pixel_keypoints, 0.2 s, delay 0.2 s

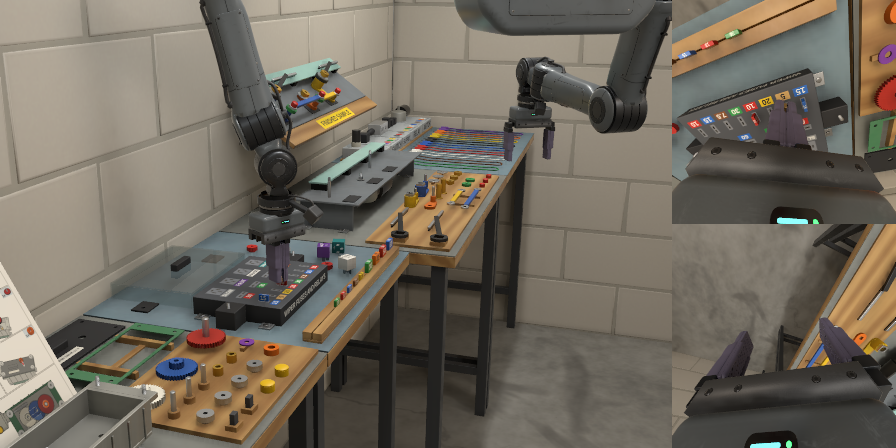R 486 -176 2078, 0 96 29, -98 6 -20, 94. L -107 93 1522, 0 96 29, -75 19 -63, 4. Base. Camera 610, 0 -96 -29

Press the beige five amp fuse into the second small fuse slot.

R692325500 L432493507432586507436582507 B500500500
